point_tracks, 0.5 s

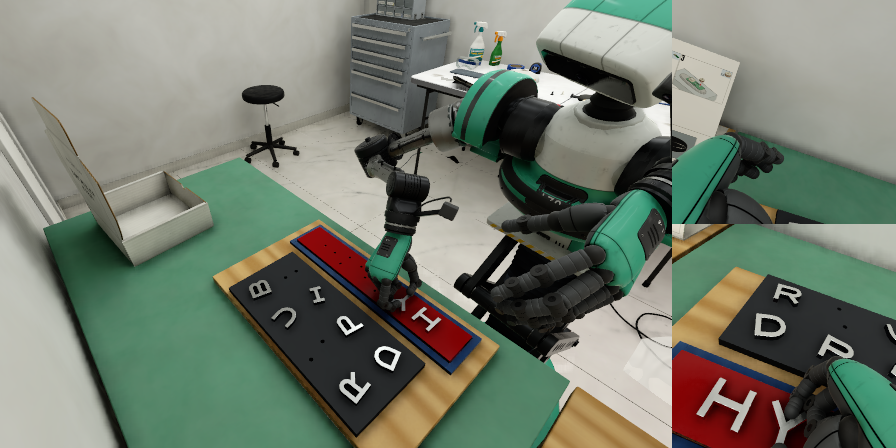R 132 151 679, 35 84 42, -74 52 -42, 13, tips 17 27 107, 17 65 108, 6 45 63, -10 43 56, -22 41 51. L 189 37 383, -74 25 63, 40 -60 70, 96, tips 15 12 123, 21 -106 124, 4 -106 125, -13 -107 122, -28 -104 102. Camera 573, -1 -79 -62
0: (385.4, 250.9, 0.629)
1: (408.9, 295.9, 0.686)
2: (397.7, 306.2, 0.672)
3: (0.017, 0.027, 0.107)
4: (0.017, 0.065, 0.108)
5: (0.006, 0.045, 0.063)
6: (-0.010, 0.043, 0.056)
7: (-0.022, 0.041, 0.051)
10: (652.2, 231.7, 0.308)
11: (511.1, 225.0, 0.424)
12: (505.5, 296.4, 0.343)
13: (0.015, 0.012, 0.123)
14: (0.021, -0.106, 0.124)
15: (0.004, -0.106, 0.125)
16: (-0.013, -0.107, 0.122)
17: (-0.028, -0.104, 0.102)

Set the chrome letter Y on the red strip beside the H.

0: (385.1, 251.3, 0.629)
1: (409.0, 295.8, 0.687)
2: (397.1, 306.9, 0.672)
3: (0.017, 0.025, 0.107)
4: (0.018, 0.066, 0.108)
6: (-0.010, 0.042, 0.056)
7: (-0.021, 0.041, 0.051)
10: (652.3, 232.0, 0.307)
11: (511.2, 225.2, 0.423)
12: (505.6, 296.7, 0.343)
